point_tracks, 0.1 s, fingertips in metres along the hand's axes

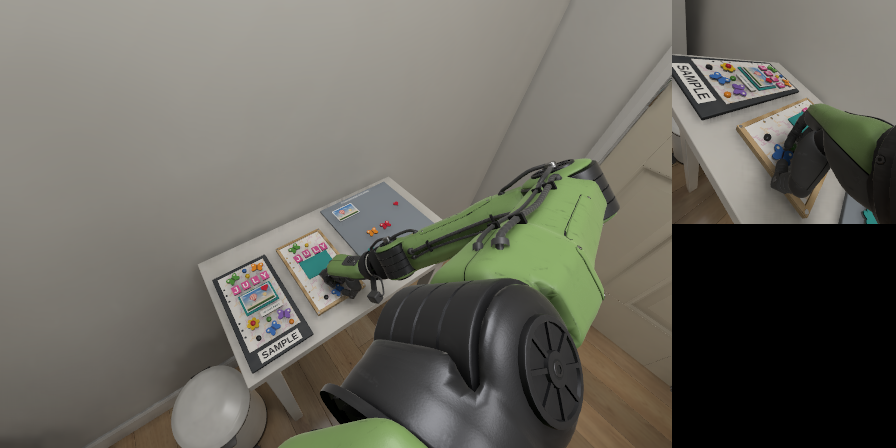R 6 169 731, -9 69 71, -86 -42 30, 10, tips 18 29 107, 17 65 108, 7 44 65, -10 42 57. Base. Head -51 48. Camera 660, 0 -67 -75
0: (342.7, 260.8, 0.646)
1: (342.5, 291.8, 0.727)
2: (332.3, 286.0, 0.736)
3 thumb: (0.018, 0.029, 0.107)
4 index: (0.017, 0.065, 0.108)
5 middle: (0.007, 0.044, 0.065)
6 ring: (-0.010, 0.042, 0.057)
base: (0.000, 0.000, 0.000)
head: (-0.893, 0.841)

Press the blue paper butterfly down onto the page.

0: (342.7, 260.8, 0.646)
1: (342.6, 291.9, 0.727)
2: (332.2, 285.9, 0.736)
5 middle: (0.007, 0.044, 0.071)
6 ring: (-0.010, 0.040, 0.063)
head: (-0.891, 0.841)
